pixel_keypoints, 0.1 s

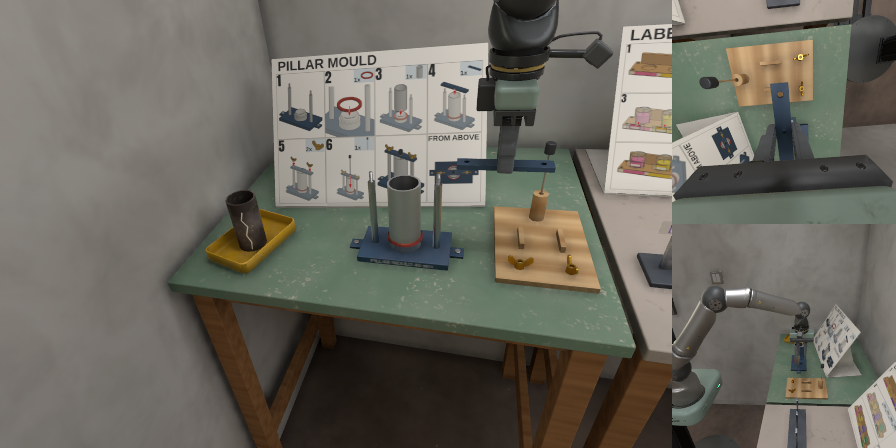R 244 -93 600, 11 82 57, -28 57 -77, 22. Camera 460, -11 -82 -57

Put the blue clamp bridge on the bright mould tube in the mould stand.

R640251493633377480633386507
